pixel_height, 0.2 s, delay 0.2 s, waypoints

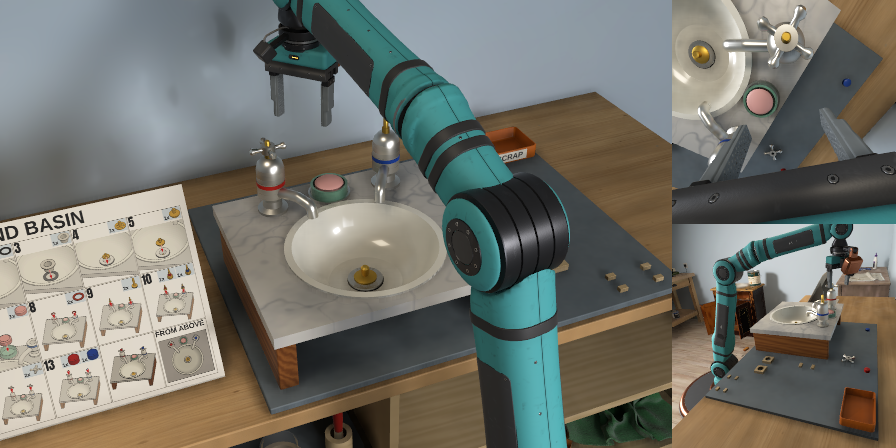R -76 649 1234, -3 100 -5, -90 -1 44, 78. Camera 924, -2 58 81, 100 3 0

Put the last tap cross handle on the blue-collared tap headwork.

R338123215506497496500
